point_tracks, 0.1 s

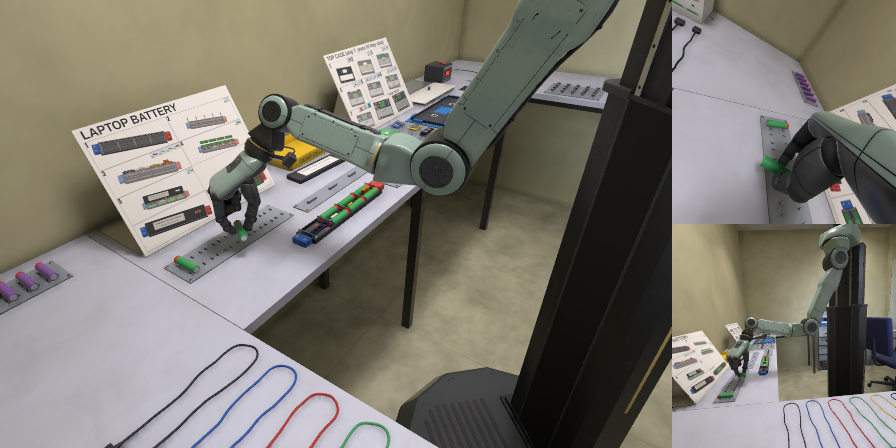R -212 4 958, 4 83 56, -94 21 -25, 4, tips 20 41 148, 21 72 149, 8 54 76, -14 51 67. Base. Camera 1334, -2 -84 -54
0: (229.0, 176.7, 0.891)
1: (244.0, 223.9, 0.961)
2: (233.3, 226.2, 0.956)
3: (0.020, 0.041, 0.148)
4: (0.021, 0.072, 0.149)
5: (0.008, 0.054, 0.076)
6: (-0.014, 0.051, 0.067)
base: (0.000, 0.000, 0.000)

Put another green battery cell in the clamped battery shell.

0: (247.4, 172.8, 0.906)
1: (261.9, 219.7, 0.975)
2: (253.0, 220.5, 0.975)
3: (0.021, 0.053, 0.144)
4: (0.023, 0.061, 0.145)
5: (0.008, 0.053, 0.077)
6: (-0.013, 0.052, 0.067)
